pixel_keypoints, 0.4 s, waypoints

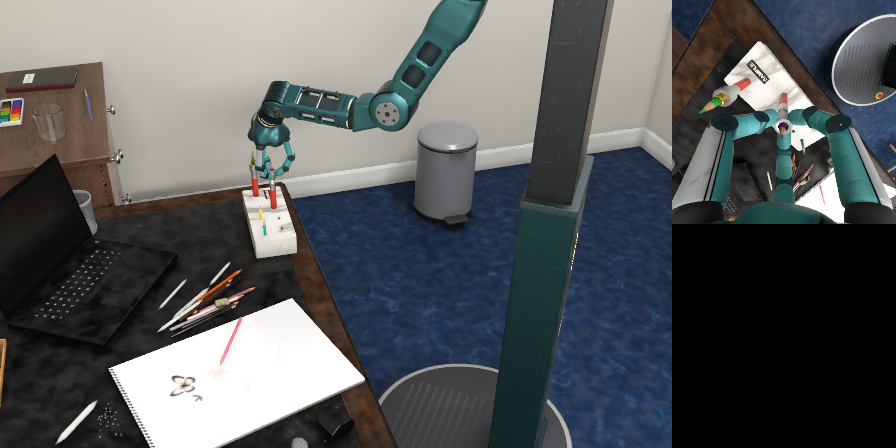R -156 -129 1980, 3 79 61, 54 50 -68, 15, tips 0 -17 150, 13 8 150, -14 8 150. Base. Camera 1145, -1 -83 -56

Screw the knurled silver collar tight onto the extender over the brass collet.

R433358501434418498438424503t500517490i477492487m523489486 B500500500
